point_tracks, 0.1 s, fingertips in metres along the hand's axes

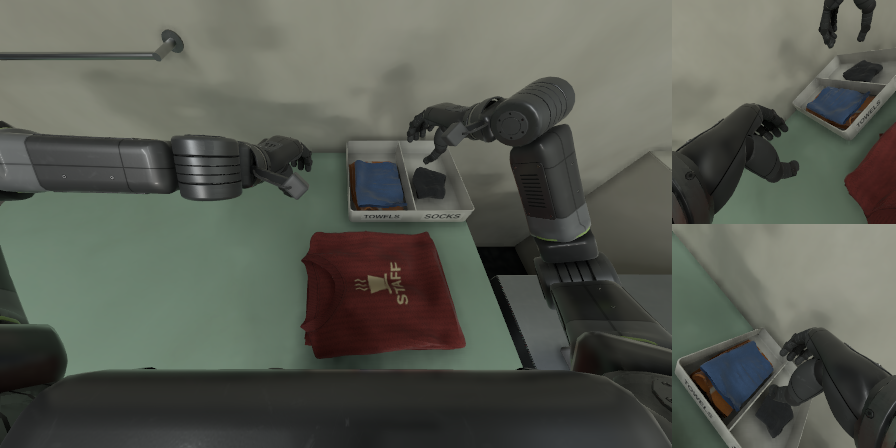R 197 -178 522, -10 33 94, -40 -88 27, 50, tips 15 15 124, 21 79 125, 4 79 125, -13 80 122, -28 81 109. L -79 -95 477, 12 32 94, -34 90 -26, 50, tips 15 -15 124, 21 -80 125, 4 -79 125, -13 -80 122, -27 -82 109. Base. Head 0 54. Camera 573, 0 -55 -84
0: (449.3, 104.1, 0.409)
1: (427.1, 158.8, 0.513)
2: (412.1, 135.2, 0.531)
3 thumb: (0.015, 0.015, 0.124)
4 index: (0.021, 0.079, 0.125)
5 middle: (0.004, 0.079, 0.125)
6 ring: (-0.013, 0.080, 0.122)
7 little: (-0.028, 0.081, 0.109)
10: (277.7, 140.8, 0.364)
11: (291.7, 192.4, 0.468)
12: (304.3, 164.6, 0.486)
13 thumb: (0.015, -0.015, 0.124)
14 index: (0.021, -0.080, 0.125)
15 middle: (0.004, -0.079, 0.125)
16 ring: (-0.013, -0.080, 0.122)
17 little: (-0.027, -0.082, 0.109)
base: (0.000, 0.000, 0.000)
head: (0.001, 0.948)

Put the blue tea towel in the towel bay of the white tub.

0: (457.1, 115.1, 0.380)
1: (432.1, 171.1, 0.483)
2: (417.1, 144.7, 0.503)
3 thumb: (0.015, 0.014, 0.124)
4 index: (0.021, 0.080, 0.125)
7 little: (-0.028, 0.082, 0.109)
10: (249.5, 144.2, 0.353)
11: (268.5, 197.1, 0.456)
12: (282.8, 168.1, 0.476)
13 thumb: (0.015, -0.014, 0.124)
14 index: (0.021, -0.079, 0.125)
15 middle: (0.004, -0.080, 0.125)
16 ring: (-0.013, -0.081, 0.122)
head: (-0.001, 0.948)
